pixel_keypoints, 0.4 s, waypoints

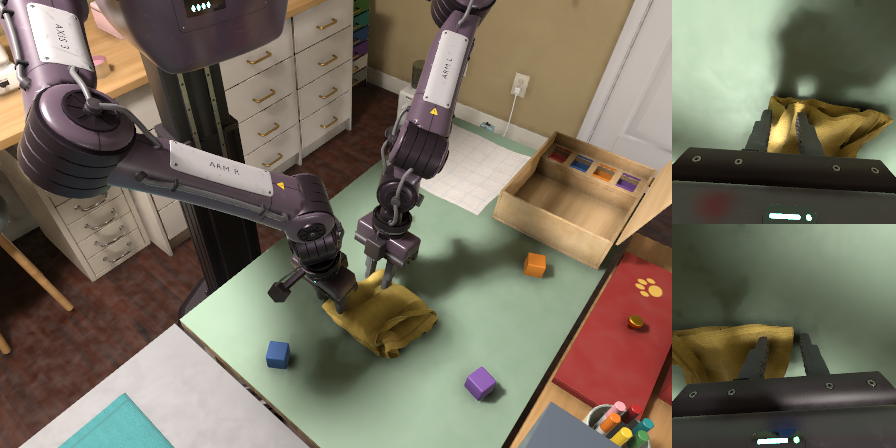R -8 140 890, 13 59 79, -74 -48 48, 38. L 82 102 923, -11 78 62, 74 48 -48, 29. Base. Camera 759, -1 -70 -72

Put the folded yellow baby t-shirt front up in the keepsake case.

R489565496505623502491606491 L555510496551589500537574493 B501500500
